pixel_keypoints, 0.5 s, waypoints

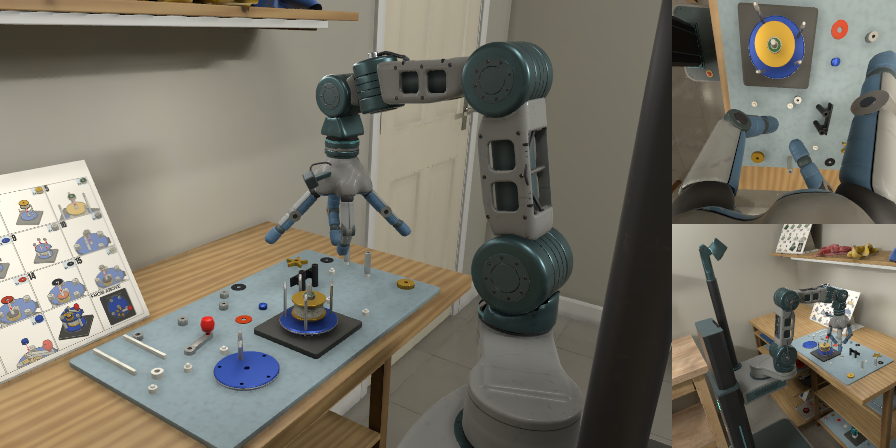R 6 32 1065, -2 95 32, -22 -32 92, 28, tips 0 -23 157, 124 0 138, 0 23 157, -124 0 138. Base. Camera 507, 2 -95 -32

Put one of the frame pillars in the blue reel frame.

R533427614529518614531508606t500500500i500500500m500500500r500500500 B500500500
